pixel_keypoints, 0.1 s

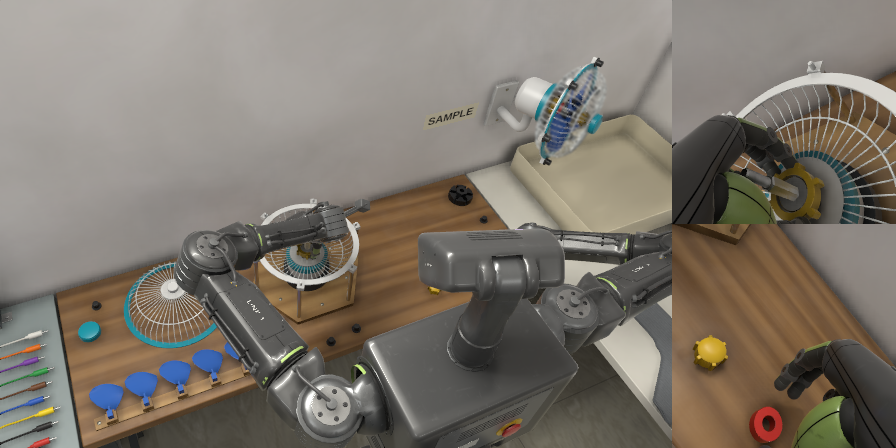R 327 116 1494, -6 65 75, -69 -57 44, 51, tips 15 14 124, 23 80 125, 6 80 125, -10 40 66, -21 39 59. L -70 52 1411, -4 64 77, 60 63 -50, 40, tips 15 -18 124, 26 -72 125, 5 -76 125, -10 -43 56, -22 -42 51. Base. Camera 1222, 6 -65 -76

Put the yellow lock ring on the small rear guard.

R641522500643582499618554501t500500500i500501500m500500500r500500500l500500500 L471482500476541503465522498t501469491i498511498m500519495r500500500l501501501 B500500500
